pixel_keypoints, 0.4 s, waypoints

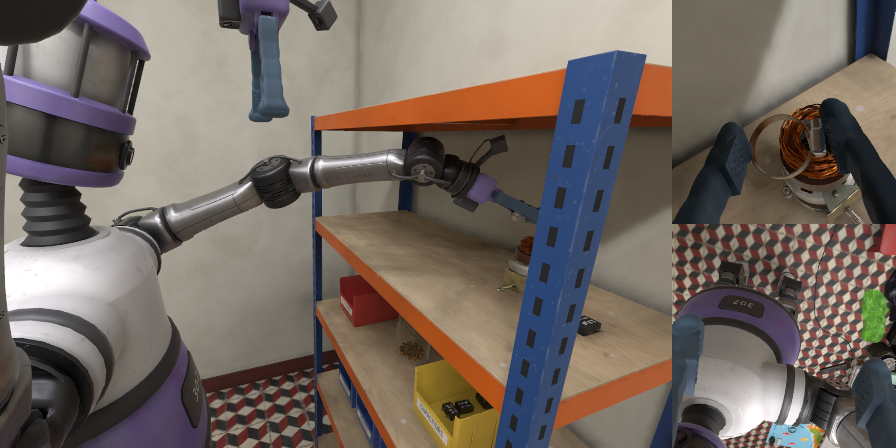R -83 -137 370, -1 96 27, 34 26 -91, 100. L 352 -27 584, 91 42 7, -5 27 -96, 48. Camera 286, 1 -96 -27

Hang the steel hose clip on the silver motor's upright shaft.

R424155500 L644442471713490469694477463
